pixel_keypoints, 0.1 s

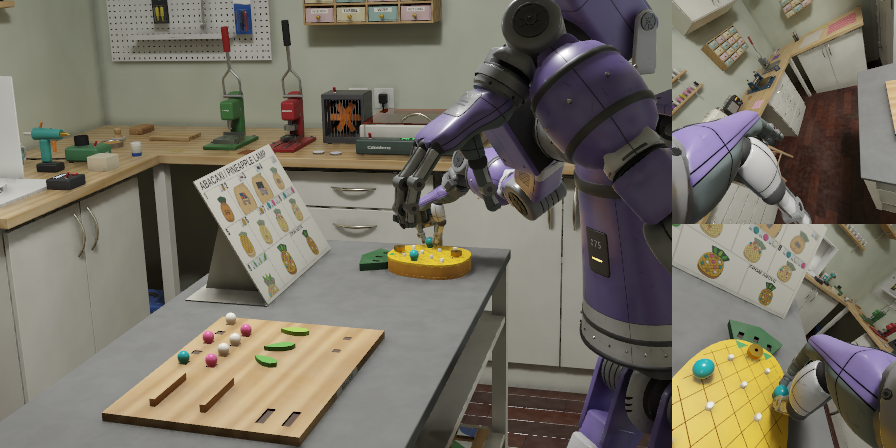R 219 35 2345, 3 96 28, -77 -16 62, 6, tips 14 33 124, 16 62 125, 7 45 63, -10 43 56. L 129 -19 1159, 4 97 26, 93 -13 35, 96, tips 15 12 123, 21 -106 124, 4 -106 125, -13 -107 122. Base. Camera 1569, -4 -96 -26

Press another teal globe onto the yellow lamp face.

R593454501596528502589526500t505535483i507466482m500500500r500500499 L608320501 B500500500
